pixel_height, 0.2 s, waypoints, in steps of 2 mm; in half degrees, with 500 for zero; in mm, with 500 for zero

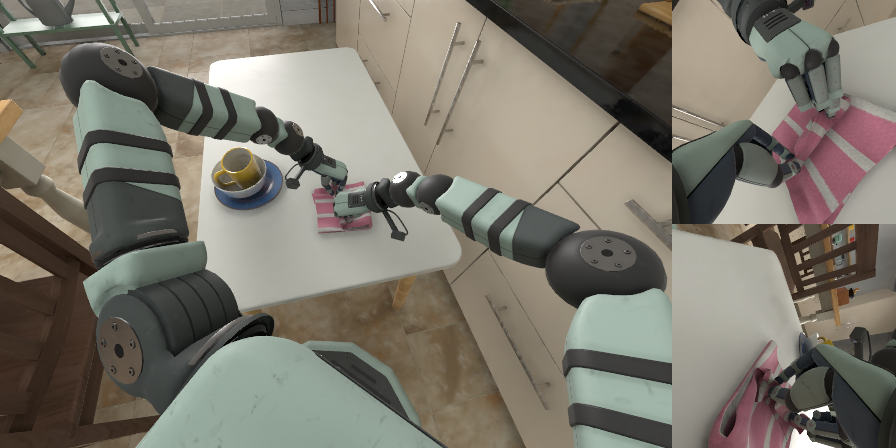R 17 547 379, -15 92 36, -99 -14 -6, 0, tips 12 32 104, 14 45 105, 6 38 53, -8 36 47. L -2 549 456, 3 100 0, -100 3 -9, 0, tips 13 -32 104, 14 -44 105, 5 -38 53, -8 -36 47. Camera 1127, 0 84 54, 100 0 0

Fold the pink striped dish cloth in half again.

R342214290499500500524t501483501i499520501m499499509r500497508 L335191289500500500524t500519500i499480500m500501509r500502508
